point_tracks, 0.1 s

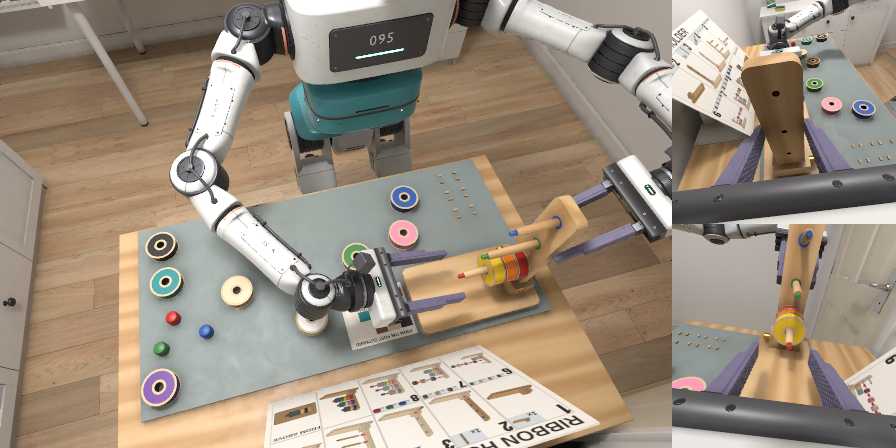R 208 97 732, 94 -9 34, 25 84 -48, 76. L 367 25 672, -79 46 40, -25 -85 47, 60. Base. Camera 799, -1 -48 -88
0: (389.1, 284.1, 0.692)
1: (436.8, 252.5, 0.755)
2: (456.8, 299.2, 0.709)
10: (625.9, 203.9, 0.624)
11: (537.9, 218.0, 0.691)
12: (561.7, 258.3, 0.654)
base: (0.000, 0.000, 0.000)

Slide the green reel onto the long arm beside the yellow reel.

0: (377.3, 273.5, 0.682)
1: (419.0, 250.3, 0.768)
2: (438.2, 295.5, 0.719)
10: (625.9, 203.8, 0.624)
11: (539.4, 220.4, 0.689)
12: (560.2, 255.6, 0.656)
